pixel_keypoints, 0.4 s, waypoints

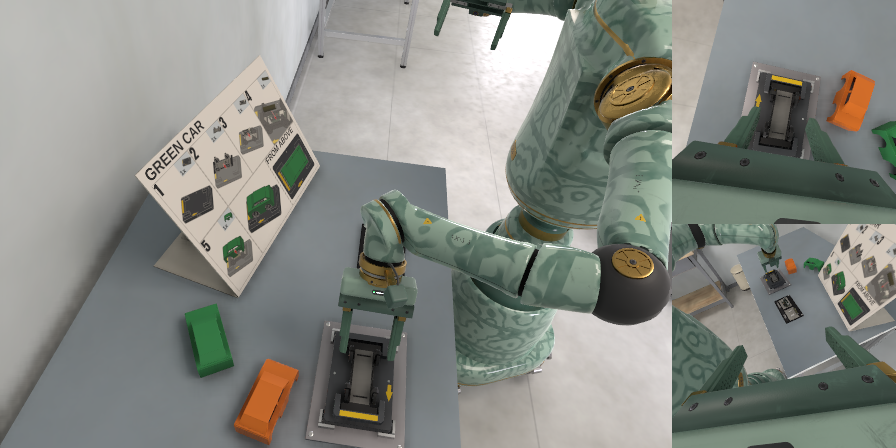R 272 -394 920, -36 93 -9, -92 -33 21, 110. L 50 194 694, -13 95 29, -99 -15 6, 64. Base. Camera 746, 6 -66 -75

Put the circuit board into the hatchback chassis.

R647146500 L551549494510636519558662495 B500500500
